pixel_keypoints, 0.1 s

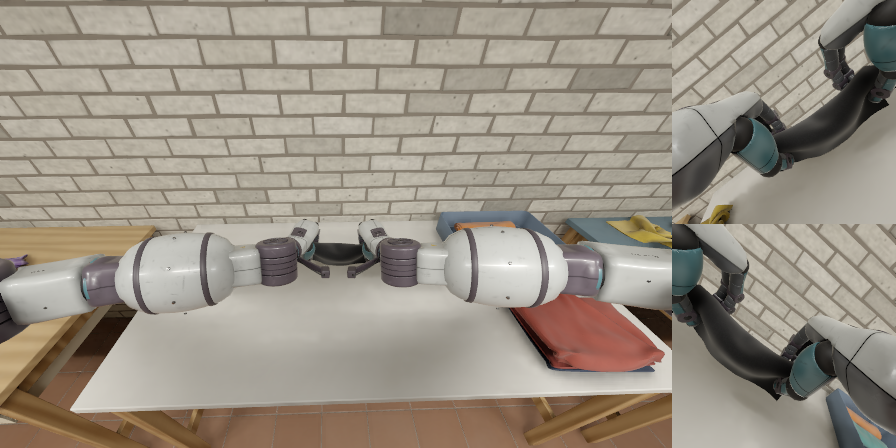R 94 77 736, 0 45 89, -14 -88 45, 25, tips 21 35 154, 30 81 155, 6 81 154. L -78 77 737, 1 46 89, -15 88 -45, 22, tips 21 -37 153, 30 -81 154, 6 -78 154. Base. Head 0 38. Camera 1502, 0 -79 -62

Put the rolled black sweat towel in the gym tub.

R534511500531544503528528497t500501499i500499499m500500500 L469511500472543503475529497t501500500i499500500m500501500 B501479499
